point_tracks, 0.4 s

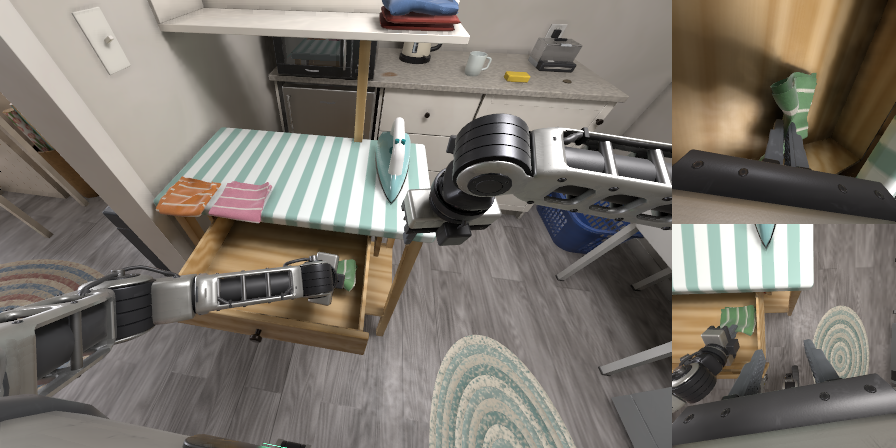R 156 20 432, 4 40 91, 100 -6 -2, 54. L -16 143 668, 11 19 98, 18 -97 17, 4. Base. Head 9 49. Camera 1355, 0 -66 -75
0: (452.9, 200.9, 0.322)
1: (404.1, 235.9, 0.432)
2: (447.6, 233.4, 0.431)
10: (321.9, 277.3, 0.551)
11: (329.8, 272.0, 0.671)
12: (328.1, 281.1, 0.666)
base: (0.000, 0.000, 0.000)
head: (0.151, 0.850)

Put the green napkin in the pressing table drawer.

10: (322.0, 277.6, 0.553)
11: (329.5, 274.0, 0.672)
12: (328.1, 281.5, 0.668)
